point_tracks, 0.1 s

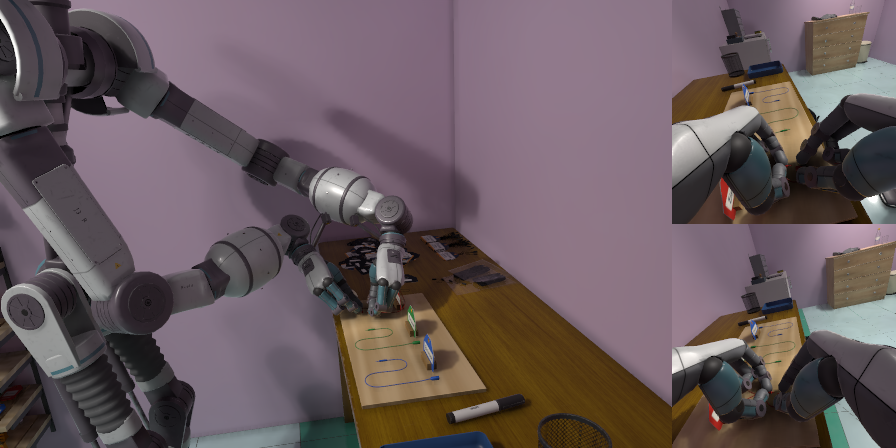R 45 195 1120, 74 66 9, -15 29 -94, 0, tips 23 46 153, 24 72 155, 9 54 93. L 86 213 1115, -30 93 20, -21 -27 94, 0, tips 21 -50 132, 28 -65 136, 9 -56 79. Base. Camera 535, -8 -96 -28
0: (316.4, 271.8, 1.109)
1: (354.4, 302.8, 1.129)
2: (353.5, 306.6, 1.110)
3: (0.023, 0.046, 0.153)
4: (0.024, 0.072, 0.155)
5: (0.009, 0.054, 0.093)
10: (387.4, 266.3, 1.091)
11: (370.1, 310.5, 1.124)
12: (372.5, 314.3, 1.106)
13: (0.021, -0.050, 0.132)
14: (0.028, -0.065, 0.136)
15: (0.009, -0.056, 0.079)
base: (0.000, 0.000, 0.000)

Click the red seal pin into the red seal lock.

0: (316.9, 274.2, 1.110)
1: (354.8, 305.3, 1.130)
2: (353.8, 309.2, 1.111)
3: (0.021, 0.044, 0.153)
10: (387.2, 267.1, 1.091)
11: (369.8, 311.2, 1.125)
12: (372.2, 315.1, 1.106)
13: (0.028, -0.071, 0.119)
14: (0.033, -0.043, 0.120)
15: (0.009, -0.055, 0.079)
